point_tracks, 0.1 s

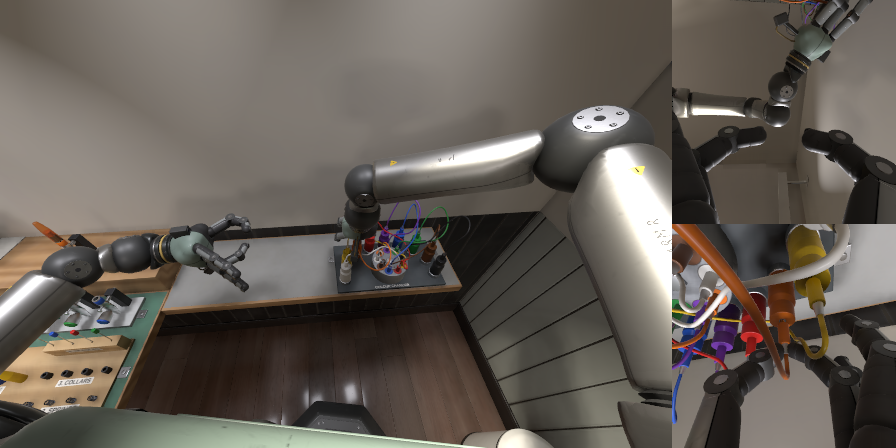R 68 29 702, 6 23 97, -99 -9 8, 0, tips 0 -8 145, 23 60 149, 0 9 147, -23 58 151. L -181 28 481, 99 -14 7, -15 -74 66, 30, tips 0 25 129, 23 -101 131, 0 -23 130, -23 -100 132. Base. Camera 1512, 0 -69 -72
0: (358.9, 223.4, 0.585)
1: (360.6, 232.7, 0.701)
2: (354.0, 232.1, 0.702)
3: (0.000, -0.008, 0.145)
4: (0.023, 0.060, 0.149)
5: (0.000, 0.009, 0.147)
6: (-0.023, 0.058, 0.151)
10: (189.7, 244.7, 0.473)
11: (249.8, 227.5, 0.498)
12: (247.5, 245.9, 0.465)
13: (0.000, 0.025, 0.129)
14: (0.023, -0.101, 0.131)
15: (0.000, -0.023, 0.130)
16: (-0.023, -0.100, 0.132)
base: (0.000, 0.000, 0.000)

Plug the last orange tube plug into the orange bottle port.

0: (359.3, 226.2, 0.591)
1: (361.0, 235.0, 0.707)
2: (354.5, 234.4, 0.709)
3: (0.000, 0.013, 0.133)
5: (0.000, -0.024, 0.126)
10: (189.6, 244.7, 0.472)
11: (249.7, 227.5, 0.497)
12: (247.5, 246.0, 0.465)
14: (0.023, -0.103, 0.129)
16: (-0.023, -0.104, 0.128)
